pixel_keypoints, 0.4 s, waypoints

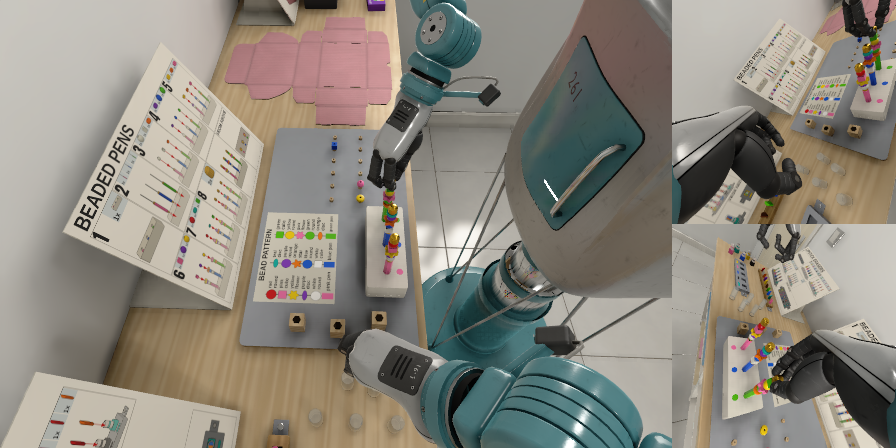R 95 -77 630, 2 55 84, -70 60 -38, 6, tips 15 36 124, 24 57 125, 6 58 125. L 52 174 420, 1 55 84, 85 44 -30, 13, tips 17 -27 106, 17 -66 107, 6 -44 74. Base. Camera 660, -1 -55 -84

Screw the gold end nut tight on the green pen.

R564347500560431491549430508t502508498i499496498m500496498 L558689500560744498531716501t500500500i500500500m500500499
